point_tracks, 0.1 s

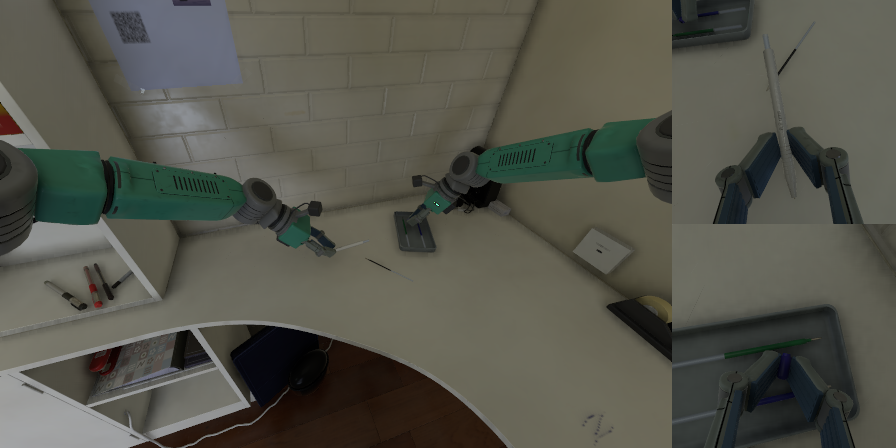R 234 -13 763, -44 55 71, 44 -56 70, 10. L -15 62 617, 72 50 49, 9 63 -77, 9. Base. Camera 499, 0 -78 -63
0: (440.7, 193.9, 0.678)
1: (410.6, 221.5, 0.753)
2: (412.8, 216.2, 0.774)
10: (289.9, 223.8, 0.558)
11: (329.5, 252.2, 0.606)
12: (328.6, 243.8, 0.628)
base: (0.000, 0.000, 0.000)

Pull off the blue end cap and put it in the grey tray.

0: (440.0, 196.8, 0.682)
1: (409.7, 224.8, 0.754)
2: (412.5, 217.5, 0.782)
10: (289.7, 223.9, 0.558)
11: (329.2, 250.9, 0.609)
12: (328.6, 245.1, 0.625)
